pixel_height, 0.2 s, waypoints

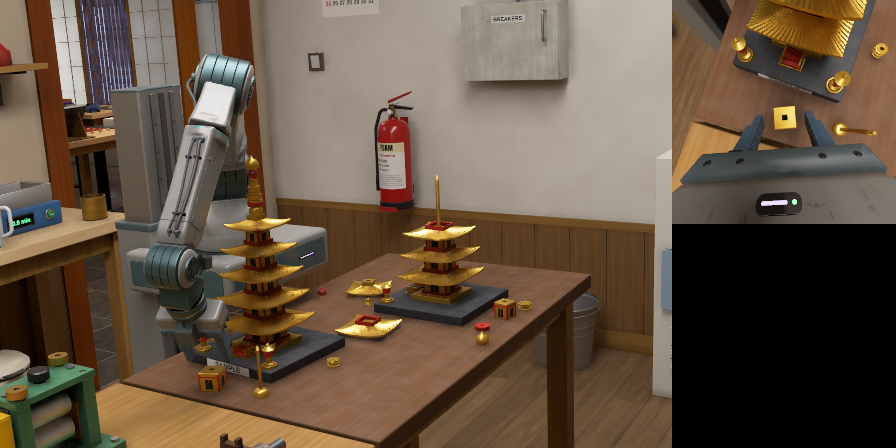R -261 563 1514, 11 86 50, 97 0 -23, 59. Base. Camera 631, -1 22 98, 100 6 0

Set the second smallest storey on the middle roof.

R211366039500500500500 B500500500
